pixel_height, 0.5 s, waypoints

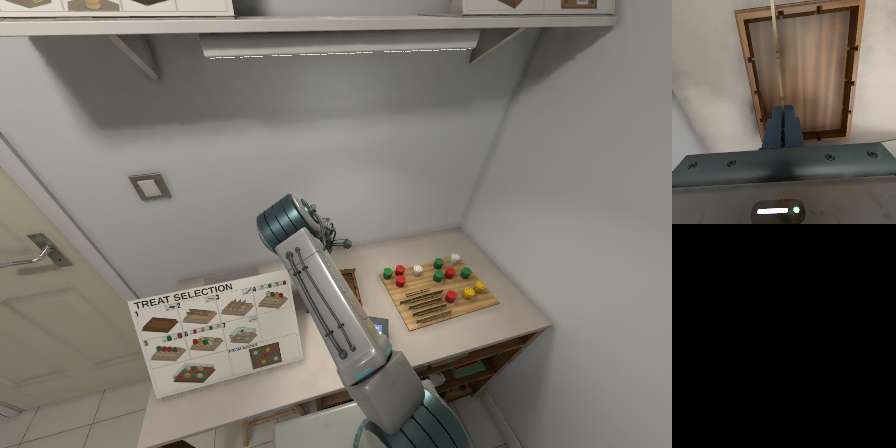R -37 769 633, 6 100 1, 13 1 -99, 1. Base. Head -14 40. Camera 856, 0 64 77, 100 0 0

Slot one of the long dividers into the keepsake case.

R325272081500500500499 B500500500
